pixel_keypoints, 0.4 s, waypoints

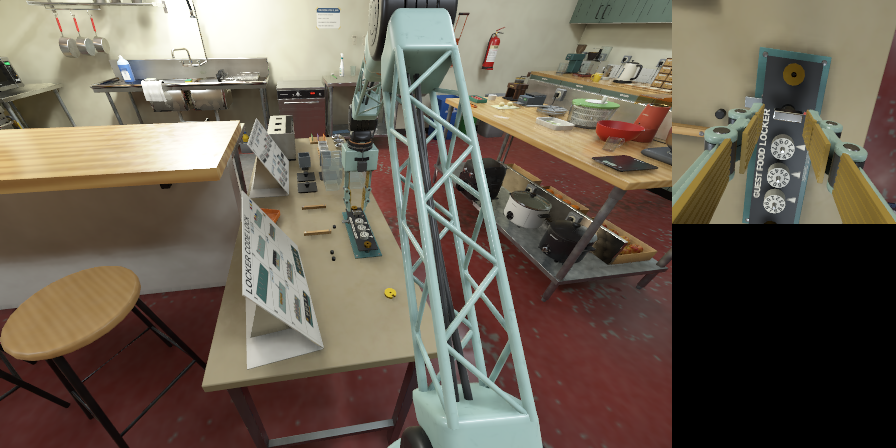R 82 -80 1110, -1 81 58, 99 -7 12, 48. Base. Head -31 36. Camera 680, 0 -81 -59

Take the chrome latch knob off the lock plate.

R521437514512477514528475514 B500500500
